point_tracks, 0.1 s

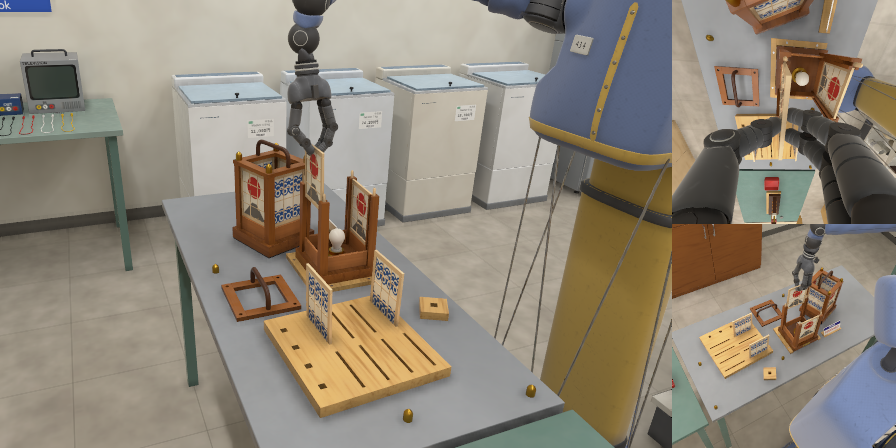R -54 -198 1492, 9 96 27, 91 -19 36, 1, tips 0 -13 176, 15 11 178, -15 10 178. Base. Camera 1620, 4 -91 -42
0: (308.8, 97.5, 1.460)
1: (309.9, 145.9, 1.488)
2: (317.5, 144.7, 1.496)
3: (0.000, -0.013, 0.176)
4: (0.015, 0.011, 0.178)
5: (-0.015, 0.010, 0.178)
base: (0.000, 0.000, 0.000)

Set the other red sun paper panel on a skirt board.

0: (309.8, 105.5, 1.464)
1: (310.8, 153.5, 1.495)
2: (318.0, 152.4, 1.502)
3: (0.000, -0.006, 0.173)
4: (0.015, 0.004, 0.176)
5: (-0.015, 0.003, 0.175)
